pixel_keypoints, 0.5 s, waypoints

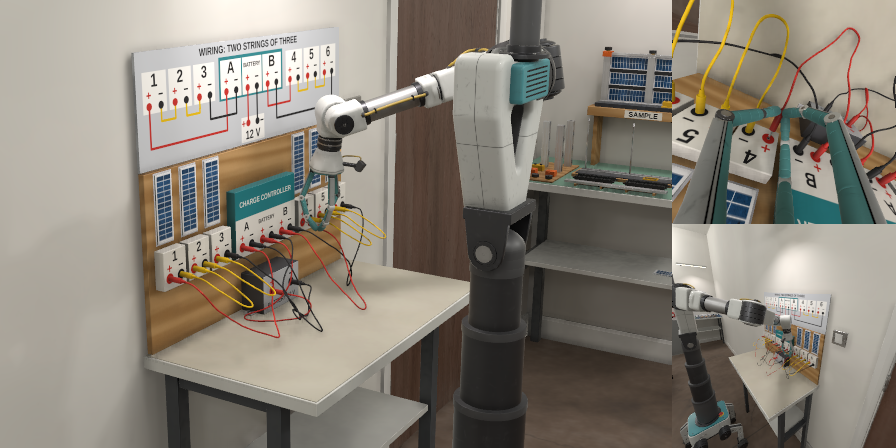R -41 6 2424, -12 93 35, -58 22 -79, 3, tips 0 -12 199, 3 2 198, -5 5 199. Base. Camera 1631, 0 -96 -27

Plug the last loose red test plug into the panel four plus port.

R486438502480504502477506504t500508498i493496497m509493496 B500500500
